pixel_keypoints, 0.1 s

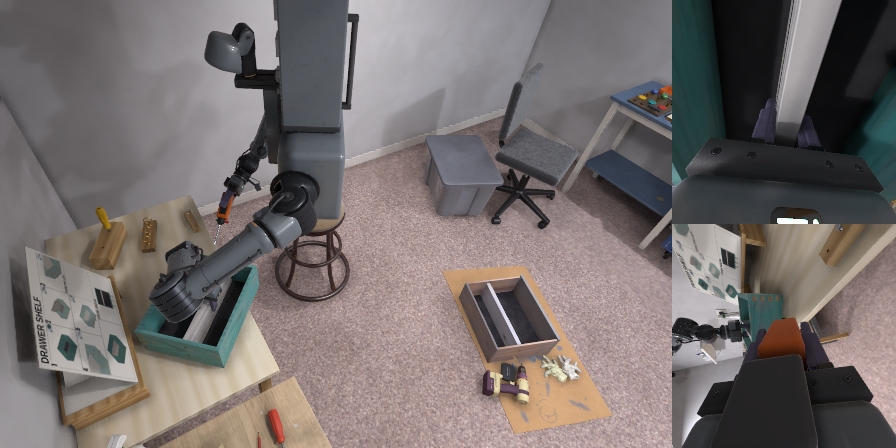R -458 -73 1711, -43 86 -26, -14 23 96, 46. L -438 282 1452, -4 69 72, -98 -19 12, 24. Base. Camera 2222, 5 -69 -72

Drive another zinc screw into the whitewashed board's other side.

R390415475377455493378456487 L366588493370617494375620494 B500500500
